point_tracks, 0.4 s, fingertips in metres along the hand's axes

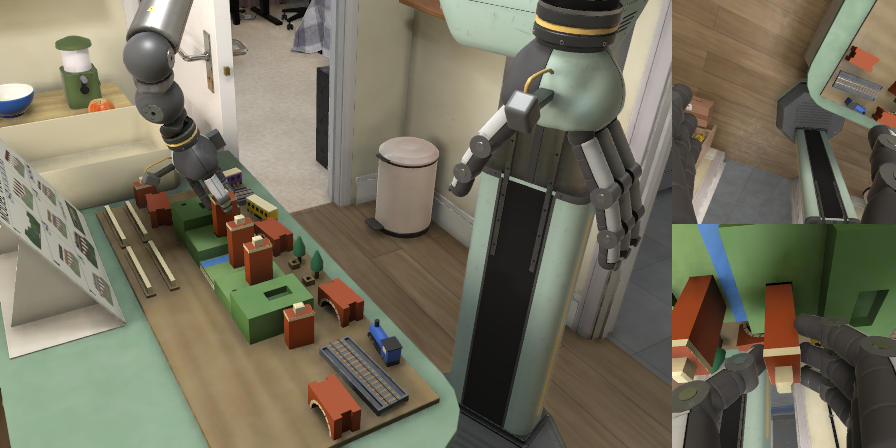R -210 -43 1208, 31 67 67, -50 -49 72, 17, tips 0 -18 144, 23 16 146, 0 17 146, -23 17 146. L 175 -14 570, -2 85 53, -76 -35 54, 126, tips 0 76 145, 23 -74 147, 0 -74 147, -23 -74 147. Base. Camera 729, 2 -85 -53
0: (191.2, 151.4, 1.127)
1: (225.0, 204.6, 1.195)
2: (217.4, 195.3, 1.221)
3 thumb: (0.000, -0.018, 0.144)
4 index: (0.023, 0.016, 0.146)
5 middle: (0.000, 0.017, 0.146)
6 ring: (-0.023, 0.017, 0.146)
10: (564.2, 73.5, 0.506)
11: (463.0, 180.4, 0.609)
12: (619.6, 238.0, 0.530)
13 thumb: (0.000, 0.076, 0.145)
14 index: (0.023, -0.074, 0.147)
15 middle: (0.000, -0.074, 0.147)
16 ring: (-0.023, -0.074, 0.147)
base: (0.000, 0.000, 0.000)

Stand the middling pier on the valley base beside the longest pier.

0: (191.4, 154.4, 1.130)
1: (223.5, 205.4, 1.203)
2: (219.0, 199.8, 1.219)
3 thumb: (0.000, 0.003, 0.135)
4 index: (0.023, 0.004, 0.141)
5 middle: (0.000, 0.005, 0.142)
6 ring: (-0.023, 0.004, 0.142)
10: (564.4, 73.2, 0.506)
11: (463.1, 180.0, 0.609)
12: (619.6, 237.7, 0.530)
